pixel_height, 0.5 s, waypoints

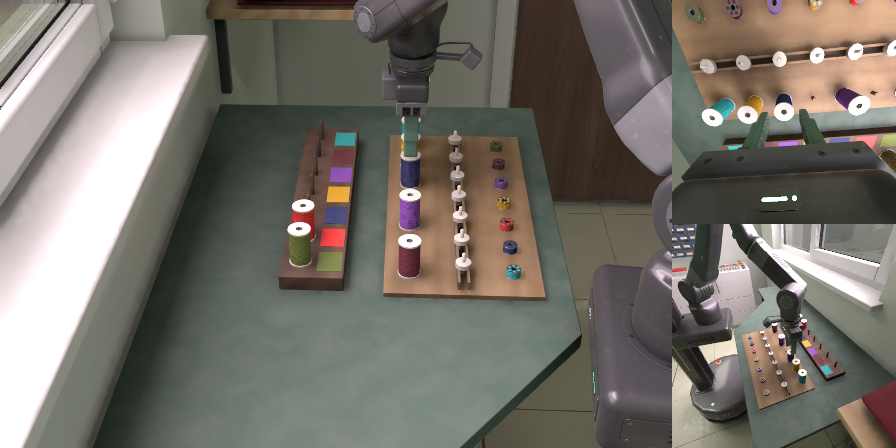R 100 724 1273, 0 100 0, -7 0 -100, 43. Camera 813, -1 57 82, 100 2 0

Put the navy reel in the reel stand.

R409159054500500500500
